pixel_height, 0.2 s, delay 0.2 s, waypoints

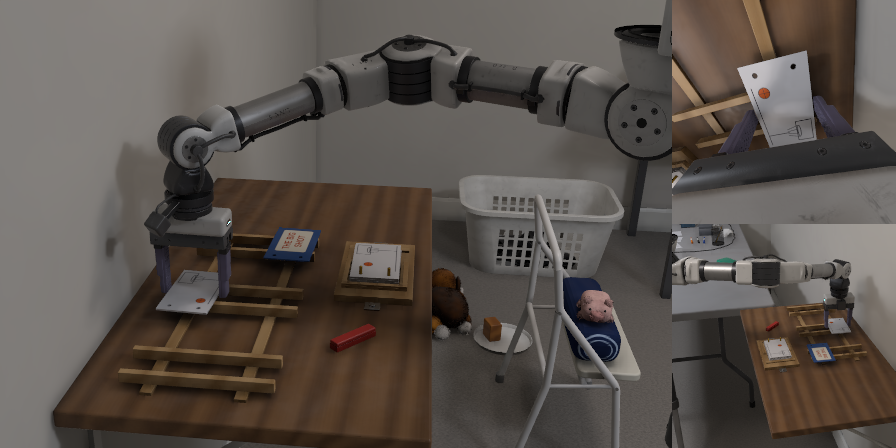R -204 573 1102, 0 100 -1, -99 0 15, 79. Base. Camera 604, 1 39 92, 100 -1 0

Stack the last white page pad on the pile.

R195274048500501500492 B500500500
